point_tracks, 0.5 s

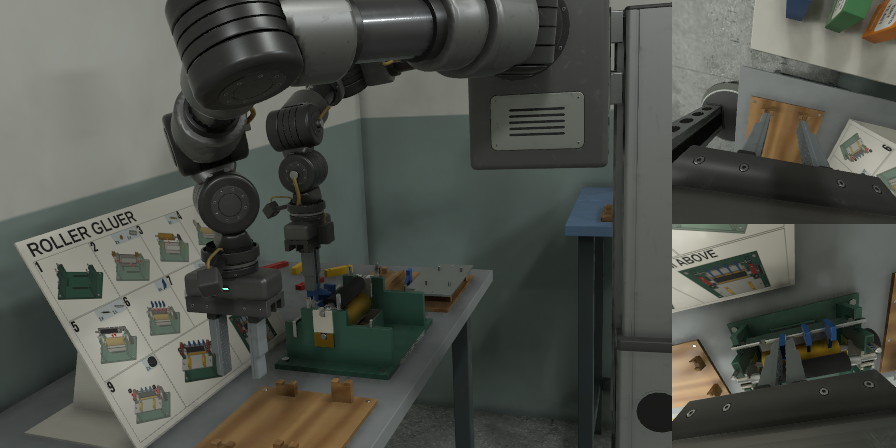R -43 108 1422, 7 97 21, 37 -22 90, 7. L -117 175 952, 6 98 21, -92 -2 38, 38. Base. Camera 527, -7 -97 -21
0: (306.4, 218.0, 1.397)
1: (308.6, 283.8, 1.410)
2: (314.5, 279.5, 1.434)
10: (231.4, 270.9, 0.927)
11: (219.9, 362.5, 0.963)
12: (261.3, 366.7, 0.941)
base: (0.000, 0.000, 0.000)

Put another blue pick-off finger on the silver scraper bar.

0: (308.9, 224.6, 1.398)
1: (311.0, 289.6, 1.415)
2: (315.3, 286.4, 1.433)
10: (231.5, 270.8, 0.928)
11: (220.0, 362.3, 0.964)
12: (261.4, 366.6, 0.942)
